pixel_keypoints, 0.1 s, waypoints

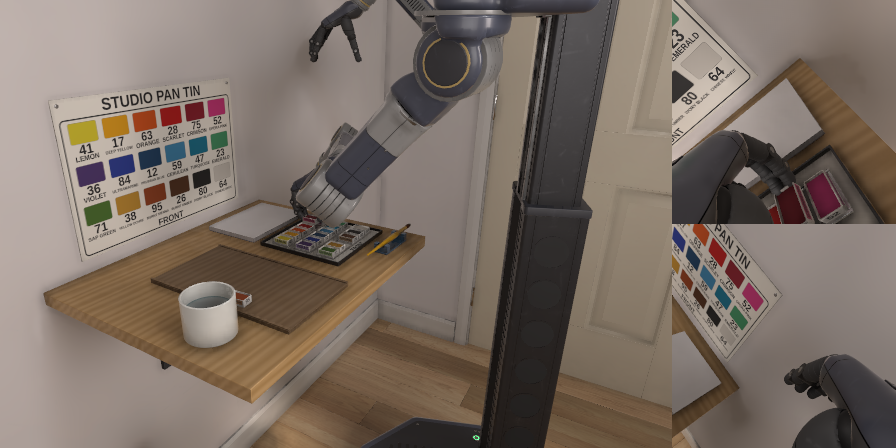R -1 -432 1304, 0 93 37, -98 -7 17, 96, tips 15 -12 123, 21 106 124, 4 106 125, -13 107 122, -28 104 102. L -63 -23 1279, -1 92 38, 85 21 -48, 34, tips 15 -21 124, 23 -70 125, 7 -70 125, -10 -42 56, -22 -41 51. Base. Camera 495, 0 -93 -37

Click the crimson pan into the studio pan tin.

R499175500521251500477250500 L474422503481492506468487500t503473492i499514496m499514495r501501501l500500500
